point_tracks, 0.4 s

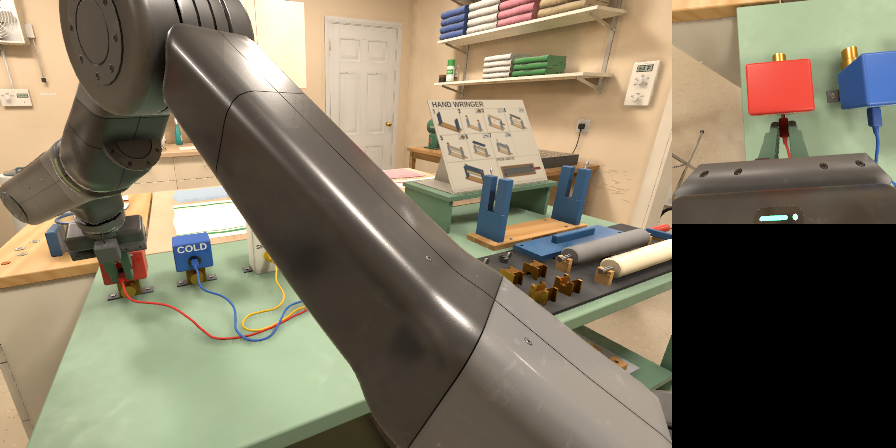R -409 94 665, -16 75 64, 91 -15 39, 13. Camera 1260, 0 -94 -33
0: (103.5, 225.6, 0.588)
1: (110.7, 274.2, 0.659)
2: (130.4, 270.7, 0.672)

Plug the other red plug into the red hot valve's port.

0: (104.4, 223.2, 0.598)
1: (115.0, 270.2, 0.672)
2: (126.9, 268.1, 0.680)
